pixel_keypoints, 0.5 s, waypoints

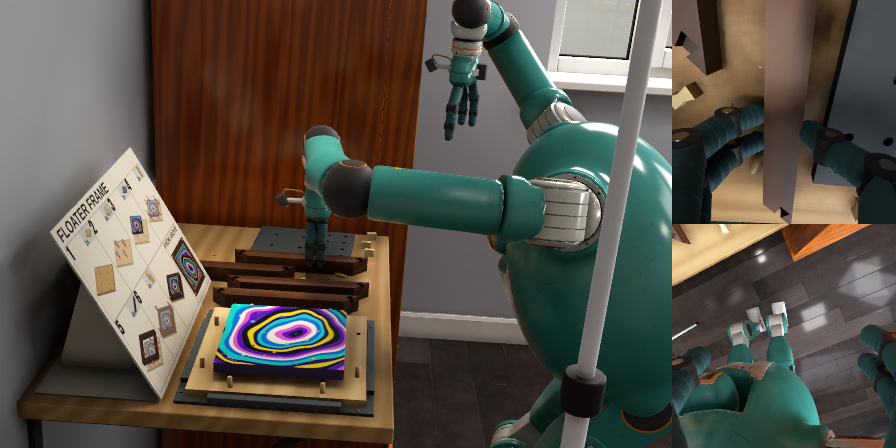R 253 -203 1799, -5 93 37, 40 -32 86, 113, tips 0 -65 145, 12 64 147, -12 65 146. L -40 64 1762, -5 93 36, 4 -36 93, 22, tips 0 19 145, 12 -20 146, -12 -20 146. Base. Camera 736, 5 -93 -36

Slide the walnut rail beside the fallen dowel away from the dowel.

R627266500612362501629342498t500500500i500499500m500500500 L458459502456538498455547505t500480491i500517494m500517494 B500500500
